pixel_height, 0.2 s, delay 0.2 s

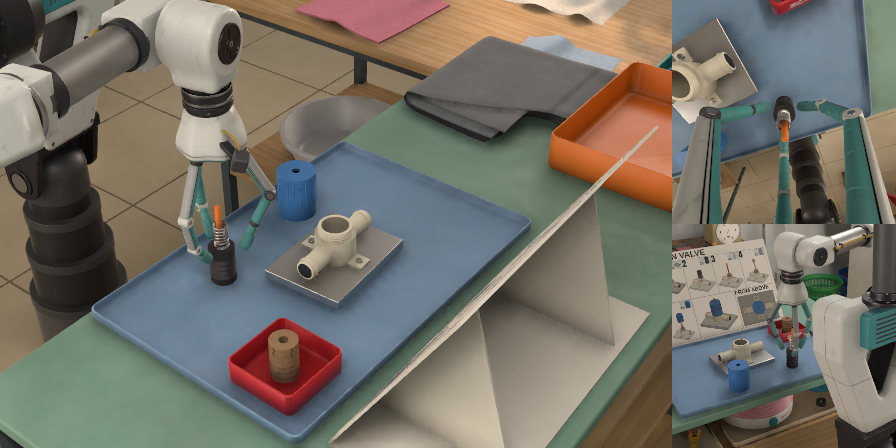R -155 778 1014, 0 100 0, -100 0 -1, 46, tips 0 -30 199, 26 15 200, -25 15 200. Camera 843, 0 59 80, 100 1 0

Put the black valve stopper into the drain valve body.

R221246058500500500501t500500500i499500500m500499500
